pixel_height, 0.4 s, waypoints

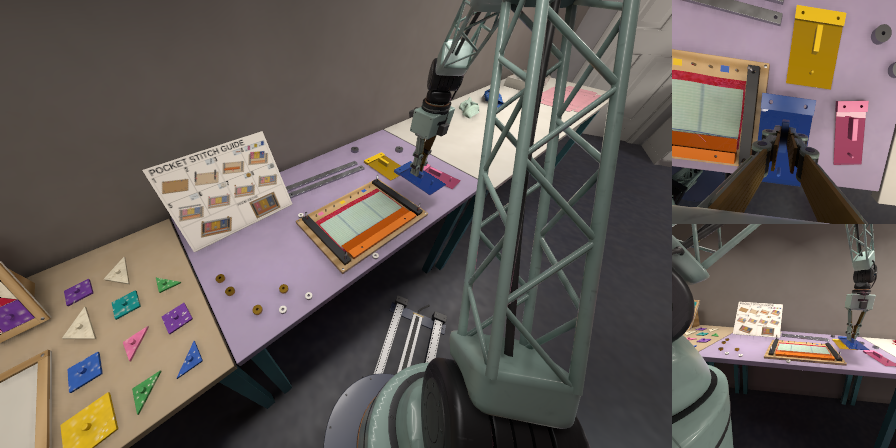R 330 581 831, 0 100 1, 79 -1 62, 13. Base. Head -13 48. Camera 705, 0 74 67, 100 0 0

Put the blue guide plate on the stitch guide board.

R380175123499500501487 B500500500
